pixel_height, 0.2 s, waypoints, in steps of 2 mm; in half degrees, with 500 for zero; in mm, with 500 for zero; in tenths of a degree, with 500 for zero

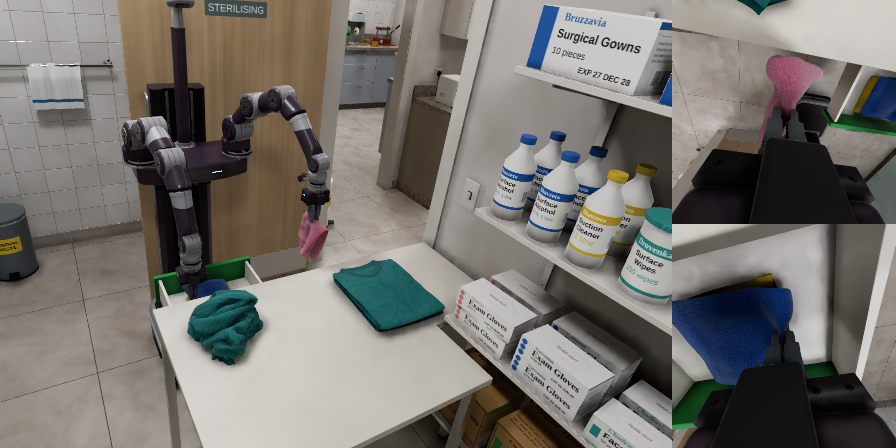R -405 1079 1325, -1 100 1, -86 -1 -50, 7. L 1 835 1535, 0 100 1, -87 0 -50, 11. Base. Camera 1815, 5 48 87, 99 -10 0

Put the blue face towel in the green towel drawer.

R192294369500500500535 L312217490499500500490 B500500500
